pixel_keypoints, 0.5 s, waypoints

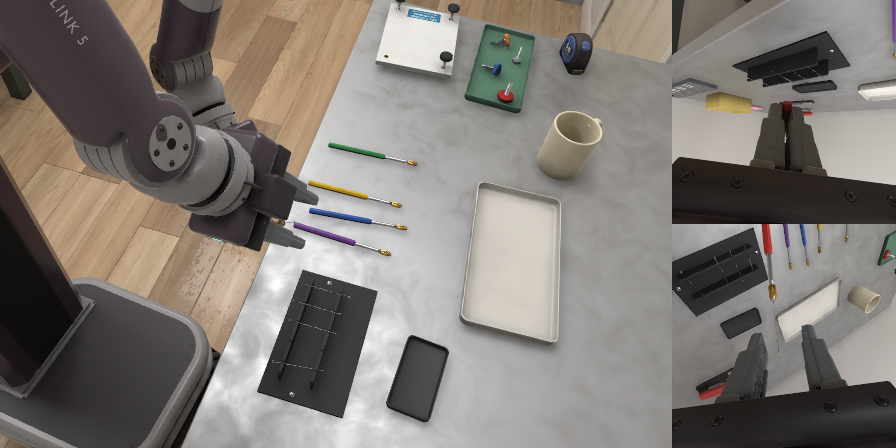R -42 -6 603, 43 25 87, 29 -95 13, 36. L -103 -6 784, 43 90 12, 86 -44 27, 8. Camera 762, 8 -58 -81

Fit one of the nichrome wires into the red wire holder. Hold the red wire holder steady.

R401501495438534527454458506 L421352515468469500455479512
